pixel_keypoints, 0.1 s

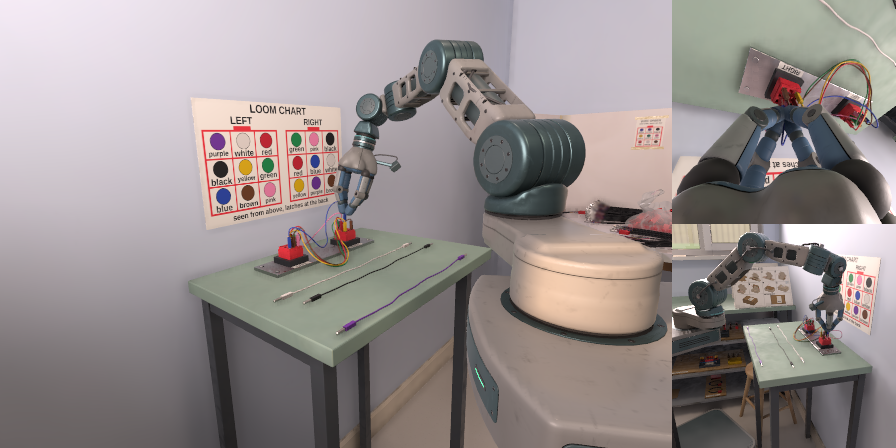R 31 -45 964, -25 96 10, -85 -17 -49, 0, tips 0 -8 161, 10 0 160, 0 11 160, -10 0 160. Base. Camera 1120, -4 -98 -22

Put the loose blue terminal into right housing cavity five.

R522409500512475496508474501t500513494i486500493m500485492r514500492 B500500500
